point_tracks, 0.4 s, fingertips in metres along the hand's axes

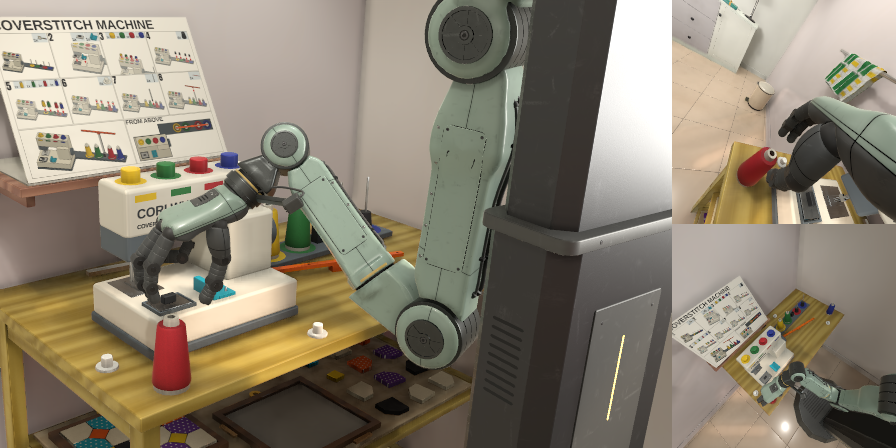R -229 99 1143, -23 95 23, -89 -11 -45, 60, tips 20 17 148, 31 96 150, 9 96 150, -14 49 79. Base. Camera 615, 6 -95 -31
0: (194.4, 212.9, 1.115)
1: (205.3, 292.3, 1.161)
2: (152.0, 288.6, 1.125)
3 thumb: (0.020, 0.017, 0.148)
4 index: (0.031, 0.096, 0.150)
5 middle: (0.009, 0.096, 0.150)
6 ring: (-0.014, 0.049, 0.079)
base: (0.000, 0.000, 0.000)

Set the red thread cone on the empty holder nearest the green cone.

0: (187.3, 216.6, 1.105)
1: (198.1, 296.7, 1.150)
2: (144.2, 293.3, 1.113)
3 thumb: (0.020, 0.016, 0.148)
6 ring: (-0.013, 0.049, 0.080)
